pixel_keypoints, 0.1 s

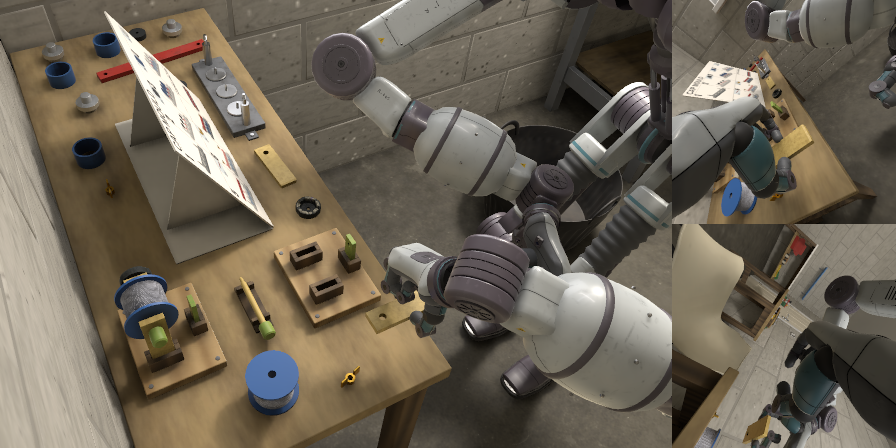R 279 120 1044, -80 41 -43, 60 61 -52, 15, tips 24 33 134, 26 83 135, 9 54 93. L 105 133 976, -17 69 70, 47 68 -56, 17, tips 25 -33 133, 26 -84 135, 9 -56 79. Base. Camera 933, 3 -64 -76

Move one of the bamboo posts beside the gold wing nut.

R714559500660598499674616501t500500500i500500500m500500500 L583575531567654533560638524t500494498i501505498m500500500 B500500500
